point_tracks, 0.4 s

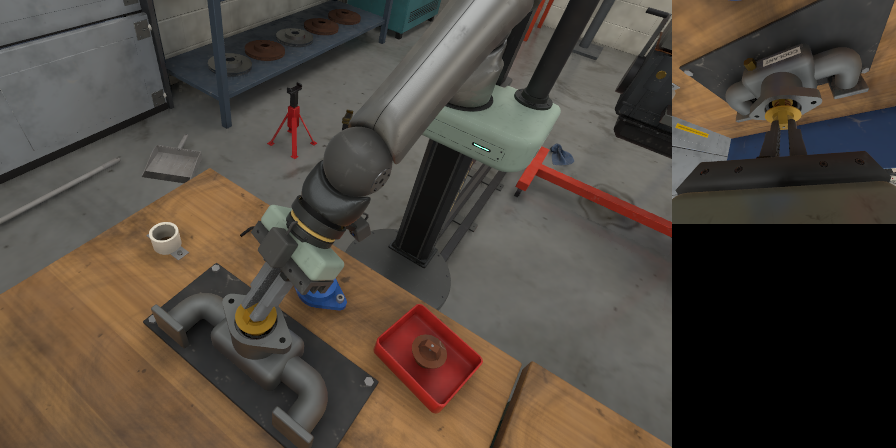R -101 104 506, -56 78 28, 62 62 -49, 11. Base. Camera 583, 11 -68 -73
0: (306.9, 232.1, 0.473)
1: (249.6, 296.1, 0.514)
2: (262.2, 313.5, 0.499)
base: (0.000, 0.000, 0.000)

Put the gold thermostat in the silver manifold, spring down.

0: (306.7, 241.4, 0.485)
1: (248.0, 299.4, 0.530)
2: (266.2, 324.7, 0.507)
